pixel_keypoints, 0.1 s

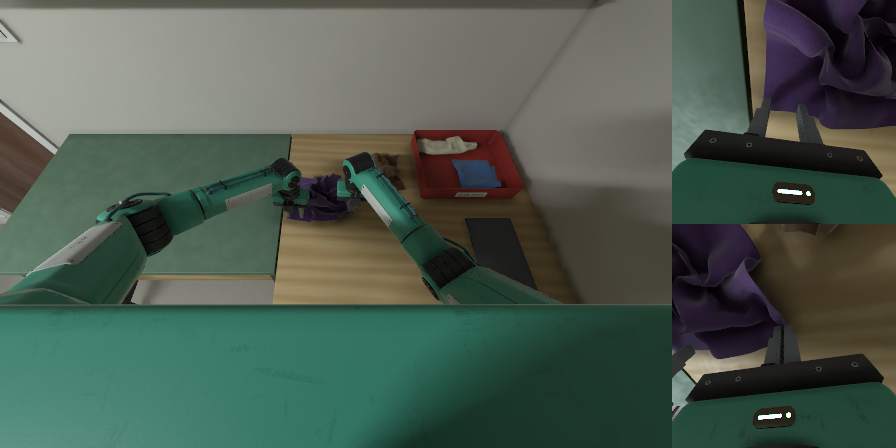R 54 -57 924, -5 49 87, 100 4 4, 2. L -144 -37 930, 0 50 87, 99 9 -5, 36. Base. Head 0 60. Camera 814, 0 -50 -87

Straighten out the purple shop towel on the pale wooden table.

R518443500512474500517474500 L454455508467486507452484507 B500500500 E500500
